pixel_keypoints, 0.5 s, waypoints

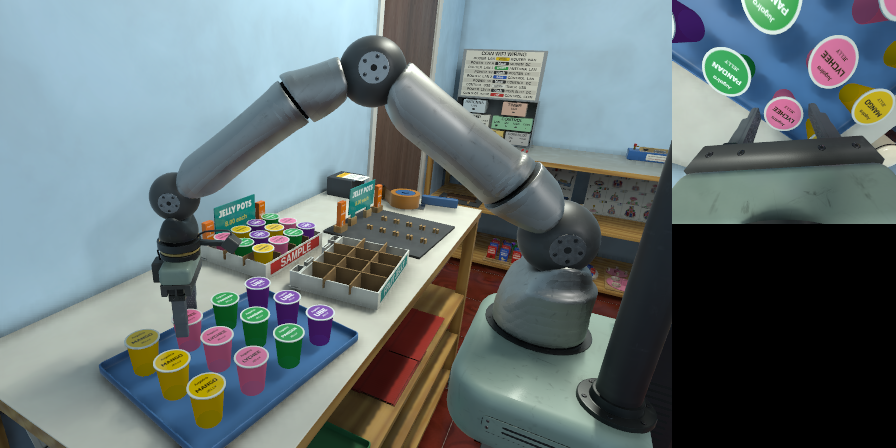R -265 165 769, -4 94 35, 13 35 -93, 69. Base. Camera 1262, 4 -93 -35

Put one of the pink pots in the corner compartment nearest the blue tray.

R345545500353624481348651521 B500500500
